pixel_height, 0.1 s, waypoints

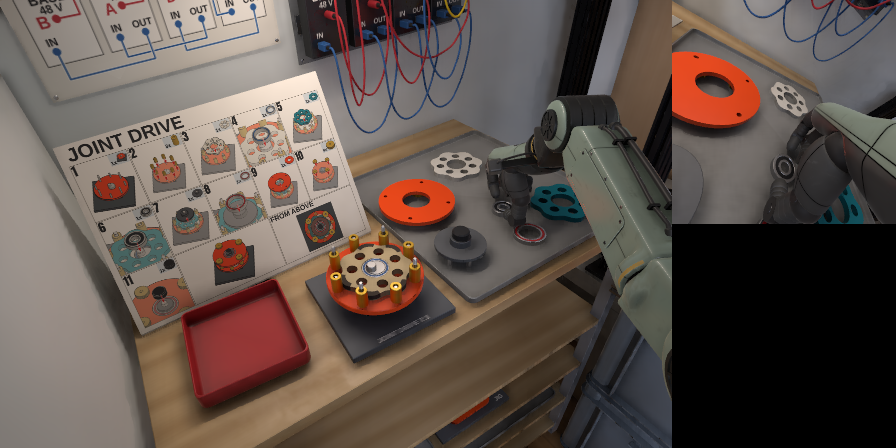R 254 493 630, 0 100 3, -6 -3 100, 29, tips 21 23 129, 22 89 130, 8 53 89, -13 49 79. Base. Camera 504, -7 62 78, 99 11 0

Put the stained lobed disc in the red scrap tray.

R502205016500499500499t500500500i500500501m500500500r500500499 B500500500
